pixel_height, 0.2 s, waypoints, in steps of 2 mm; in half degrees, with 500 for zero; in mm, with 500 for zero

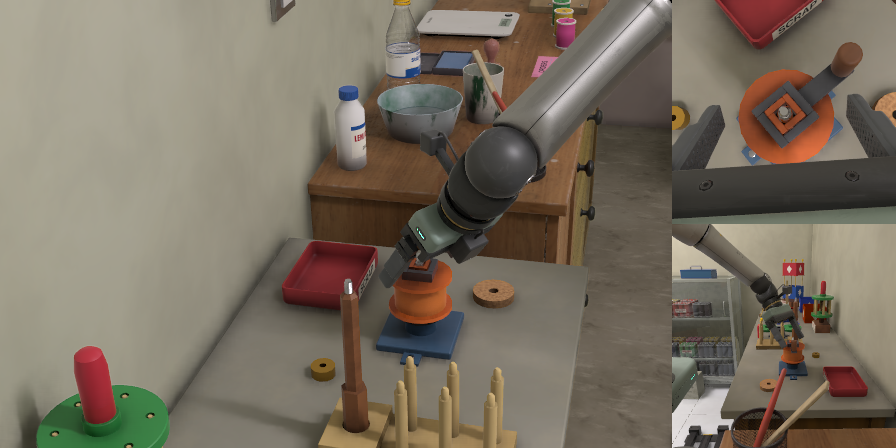R 73 644 1090, -36 81 46, 79 0 61, 99. Camera 1518, -3 47 88, 100 5 0

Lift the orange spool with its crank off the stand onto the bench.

R421273428500500500500
